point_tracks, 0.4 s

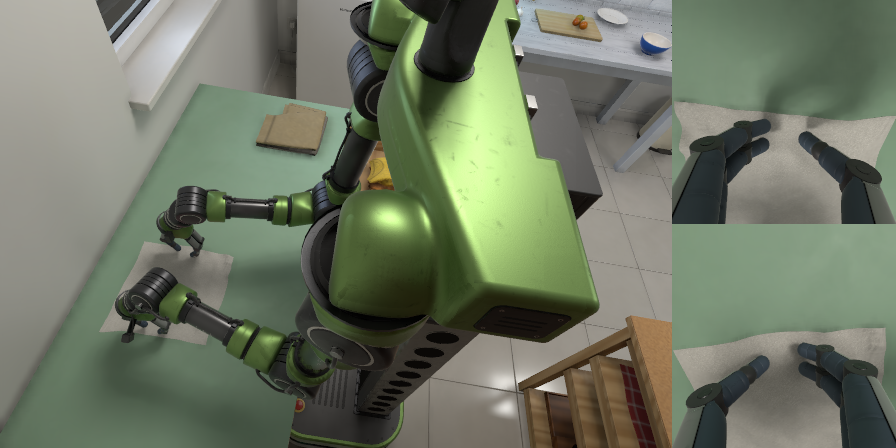R -433 71 1143, -7 57 82, 98 17 -4, 30, tips 0 -25 145, 12 23 147, -12 23 147. L -466 256 1009, -8 57 82, -99 -14 1, 30, tips 0 25 146, 12 -23 146, -12 -23 147. Base. Camera 1190, 9 -57 -82
0: (173.9, 223.8, 1.045)
1: (176.3, 246.1, 1.144)
2: (193.3, 249.1, 1.142)
3: (0.000, -0.025, 0.145)
4: (0.012, 0.023, 0.147)
5: (-0.012, 0.023, 0.147)
10: (136.3, 304.6, 0.911)
11: (142.1, 322.2, 1.009)
12: (161.6, 325.1, 1.009)
13: (0.000, 0.025, 0.146)
14: (0.012, -0.023, 0.146)
15: (-0.012, -0.023, 0.147)
base: (0.000, 0.000, 0.000)

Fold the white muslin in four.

0: (176.5, 227.6, 1.063)
1: (178.6, 249.2, 1.162)
2: (195.5, 252.2, 1.160)
3: (0.000, -0.025, 0.146)
10: (139.6, 307.6, 0.929)
11: (145.0, 324.5, 1.028)
12: (164.2, 327.4, 1.027)
